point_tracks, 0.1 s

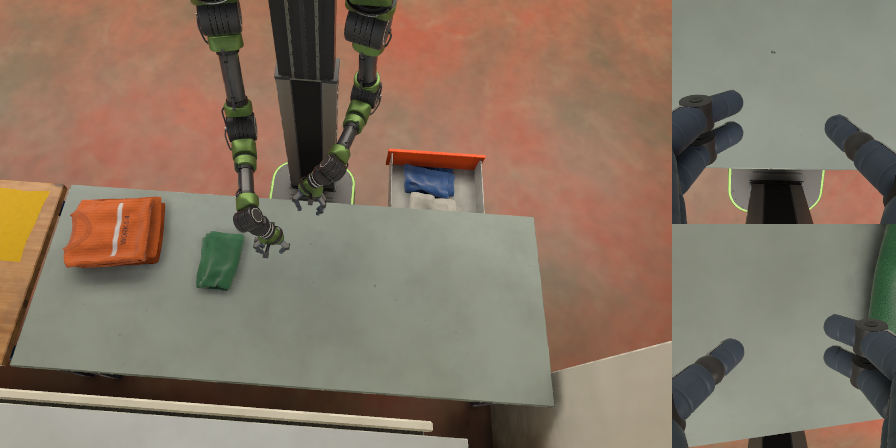R -236 94 1714, -10 45 89, -99 -12 -5, 53, tips 0 -36 145, 12 34 147, -12 34 147. L -102 -58 1783, -9 64 76, -99 -12 -2, 54, tips 0 36 145, 12 -35 147, -12 -35 147. Base. Camera 2599, 2 -40 -91
0: (269.9, 234.5, 1.607)
1: (280.5, 249.8, 1.716)
2: (260.7, 247.4, 1.712)
3: (0.000, -0.036, 0.145)
4: (0.012, 0.034, 0.147)
5: (-0.012, 0.034, 0.147)
10: (309.9, 185.6, 1.692)
11: (298.5, 206.6, 1.782)
12: (317.8, 209.0, 1.783)
13: (0.000, 0.036, 0.145)
14: (0.012, -0.035, 0.147)
15: (-0.012, -0.035, 0.147)
base: (0.000, 0.000, 0.000)

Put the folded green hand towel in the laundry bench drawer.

0: (278.1, 235.6, 1.604)
1: (287.6, 250.4, 1.714)
2: (267.5, 247.9, 1.708)
4: (0.012, 0.035, 0.147)
5: (-0.012, 0.035, 0.147)
10: (295.1, 186.3, 1.687)
11: (282.9, 207.0, 1.775)
12: (302.3, 210.0, 1.780)
13: (0.000, 0.037, 0.145)
15: (-0.012, -0.036, 0.147)
